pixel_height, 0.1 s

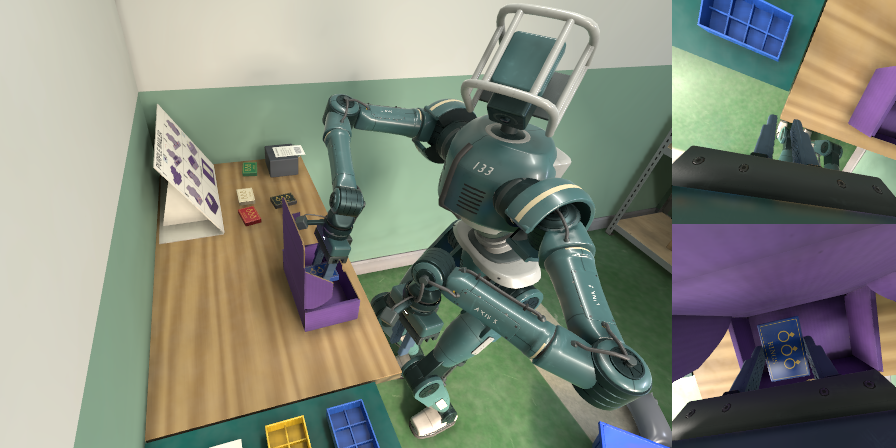R 5 715 692, -24 97 -9, -33 0 94, 54. L 173 694 473, -13 99 -6, -43 0 90, 21. Base. Camera 832, 4 63 77, 100 -6 0

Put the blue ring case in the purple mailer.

R319275114499499501496 L399343138 B500500500
